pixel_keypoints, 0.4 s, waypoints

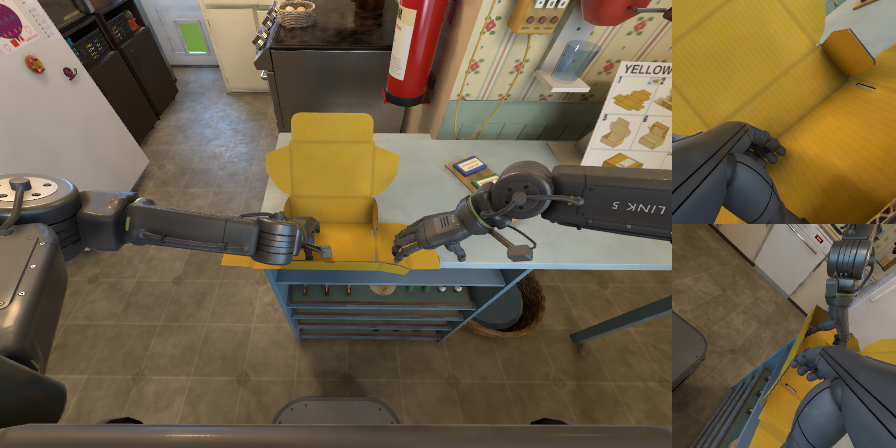R 178 67 514, 10 60 80, -99 0 12, 81, tips 13 -20 98, 17 99 98, 3 100 99, -11 100 96, -23 97 79. L -54 50 625, 14 58 80, -9 81 -57, 75, tips 12 5 105, 18 -83 105, 3 -82 105, -11 -84 102, -23 -82 89. Base. Head 0 52. Camera 1343, 0 -60 -80

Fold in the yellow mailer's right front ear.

R600560530615605523562604522t500500500i501499501m500499500r500500500l500500500 L465486520473563508479508517t501498501m500494502r500500500l499499499 B500500500
